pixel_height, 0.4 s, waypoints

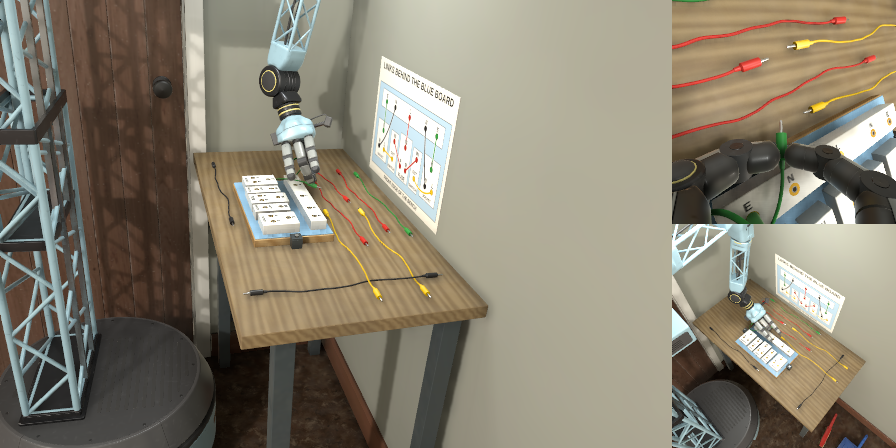R -20 563 1375, 36 81 -46, -11 -45 -89, 3, tips 0 -16 159, 30 124 157, 0 11 161, -30 125 156. Camera 616, 4 44 90, 100 -8 0

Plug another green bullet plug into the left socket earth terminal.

R311169085500500500497t500516490i500490508m500475482r500490508
